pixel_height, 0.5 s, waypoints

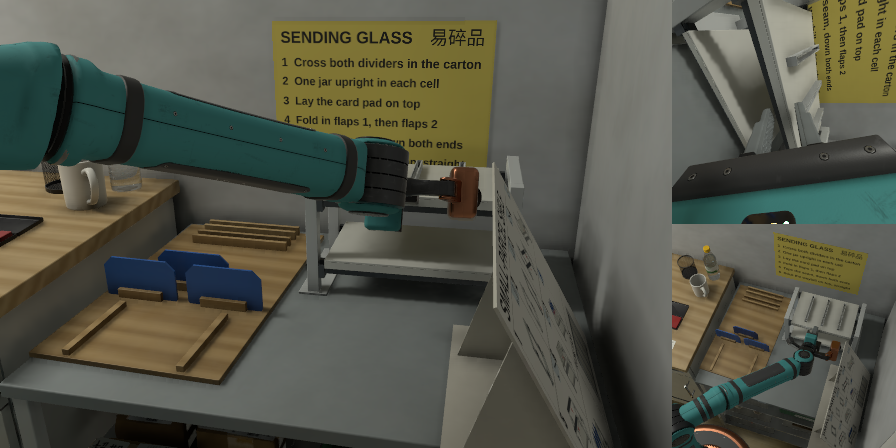R 85 321 923, 21 43 88, 9 -90 42, 29. Base. Camera 509, -1 36 93, 100 2 0

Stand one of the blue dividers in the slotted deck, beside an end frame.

R302210174436505511497 B500500500
